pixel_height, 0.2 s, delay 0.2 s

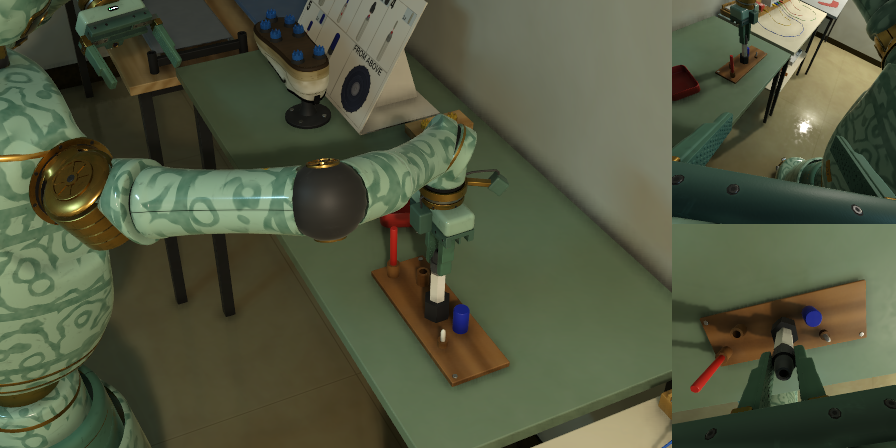R 132 906 1060, 0 100 1, 41 0 -91, 24. L -332 703 1315, 53 55 -65, -75 -5 -66, 110. Camera 1027, -2 62 79, 100 3 0

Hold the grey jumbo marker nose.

R438260120499600501476 L142068325
